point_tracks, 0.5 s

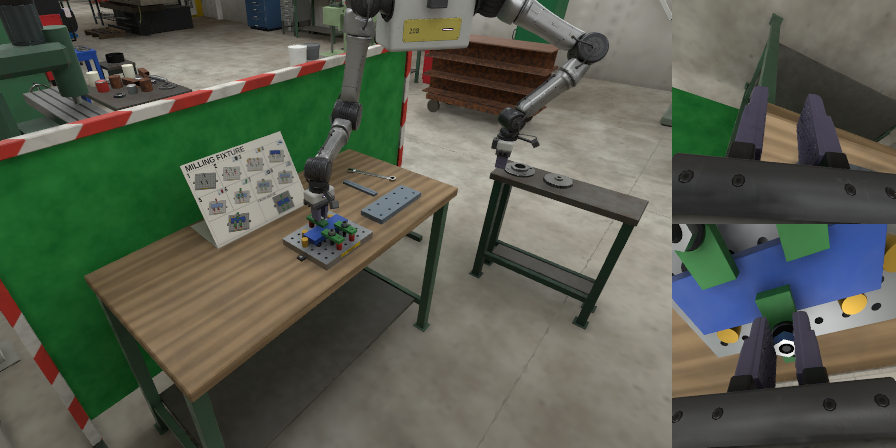R -56 -31 1391, 0 82 57, -75 37 -54, 18. L 640 -236 1566, 1 82 57, -45 51 -73, 28. Base. Camera 1739, -1 -82 -57
0: (317.9, 183.3, 1.324)
1: (323.0, 212.0, 1.402)
2: (314.4, 216.0, 1.381)
10: (507.5, 132.8, 1.497)
11: (499.3, 164.7, 1.548)
12: (501.1, 159.7, 1.583)
base: (0.000, 0.000, 0.000)

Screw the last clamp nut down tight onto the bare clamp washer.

0: (314.7, 183.8, 1.321)
1: (323.3, 215.3, 1.385)
2: (308.2, 213.6, 1.394)
10: (507.3, 132.8, 1.497)
11: (499.1, 164.7, 1.548)
12: (500.9, 159.7, 1.583)
